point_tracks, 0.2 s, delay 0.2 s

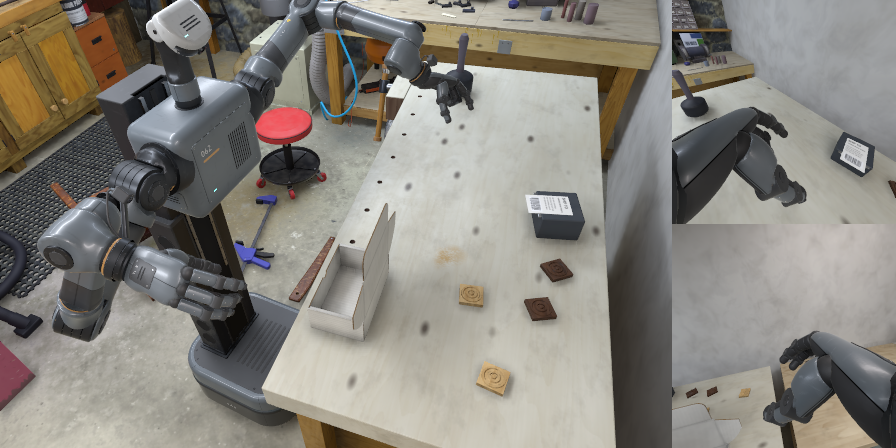R -176 87 739, 71 21 67, 59 33 -74, 66, tips 17 5 124, 27 88 125, 6 88 125, -16 89 121. L 336 -310 1307, 43 88 19, -72 46 -52, 51, tips 17 0 124, 28 -92 125, 6 -44 75, -13 -40 67. Base. Camera 984, -6 -72 -70
0: (146.8, 266.9, 0.659)
1: (211.2, 267.3, 0.771)
2: (233.9, 290.6, 0.707)
3: (0.017, 0.005, 0.124)
4: (0.027, 0.088, 0.125)
5: (0.006, 0.088, 0.125)
6: (-0.016, 0.089, 0.121)
10: (439.5, 70.0, 1.285)
11: (448.9, 115.3, 1.288)
12: (463.9, 106.6, 1.326)
13: (0.017, 0.000, 0.124)
14: (0.028, -0.092, 0.125)
15: (0.006, -0.044, 0.075)
16: (-0.013, -0.040, 0.067)
base: (0.000, 0.000, 0.000)

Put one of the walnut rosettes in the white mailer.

0: (146.4, 267.2, 0.659)
1: (210.8, 267.5, 0.771)
2: (233.6, 290.9, 0.707)
6: (-0.017, 0.089, 0.121)
10: (439.4, 69.9, 1.284)
11: (448.9, 115.3, 1.288)
12: (463.8, 106.5, 1.325)
13: (0.017, -0.001, 0.123)
14: (0.028, -0.091, 0.125)
16: (-0.013, -0.039, 0.067)
base: (0.006, -0.001, -0.230)
